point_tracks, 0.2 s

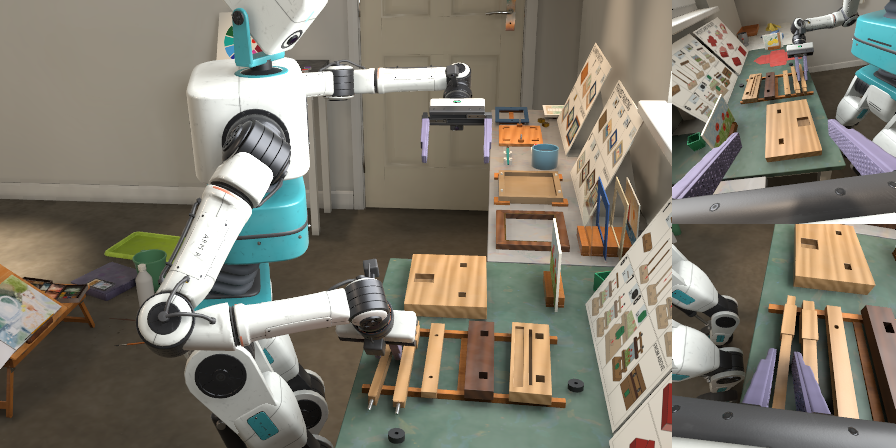R 95 232 1438, 19 43 88, 97 4 -23, 24. L 272 -155 1796, -12 80 -59, -99 -2 17, 128. Base. Camera 796, -4 -92 -38
0: (377.8, 329.5, 1.332)
1: (375.3, 349.2, 1.443)
2: (399.0, 351.2, 1.433)
10: (455.8, 117.4, 1.868)
11: (421.7, 154.7, 1.809)
12: (487.3, 155.3, 1.784)
base: (0.000, 0.000, 0.000)

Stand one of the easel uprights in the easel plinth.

0: (377.9, 329.3, 1.332)
1: (381.8, 349.7, 1.440)
2: (392.7, 350.6, 1.435)
